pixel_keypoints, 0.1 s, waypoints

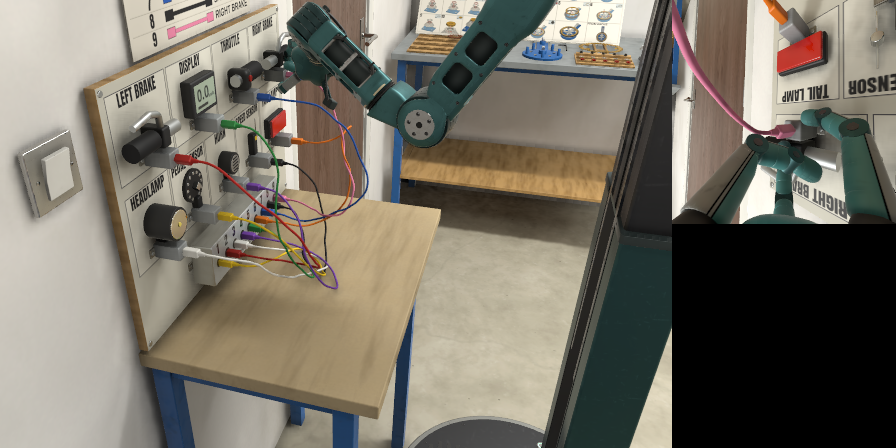R -93 -321 1297, -46 6 88, -87 -23 -44, 42, tips 0 30 106, 27 16 152, -23 14 151. Base. Camera 1511, 0 -87 -50

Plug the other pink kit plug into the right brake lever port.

R482253499468284498445270501t500499500i495497500m501499501 B500500499
